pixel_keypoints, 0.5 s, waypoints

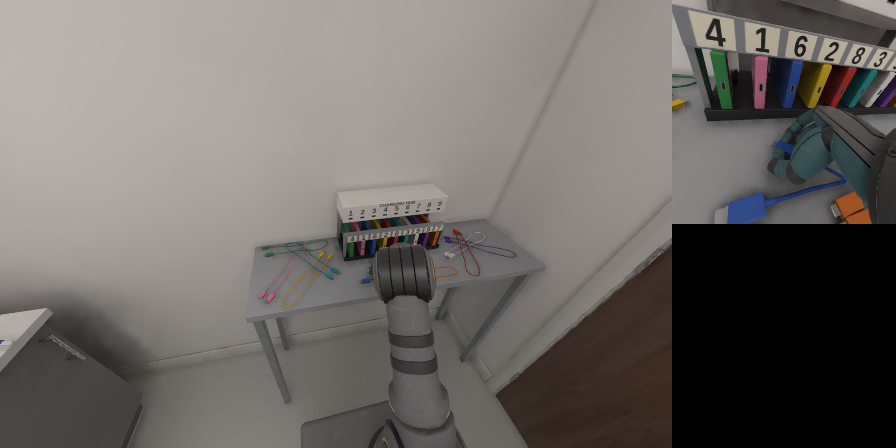R 136 172 857, -51 54 67, 40 -54 74, 4, tips 16 27 91, 15 50 92, 5 38 52. Base. Camera 1504, 0 -81 -59

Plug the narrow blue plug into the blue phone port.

R556545500532571495535561505t500495500i500505500m500499502 B500500500
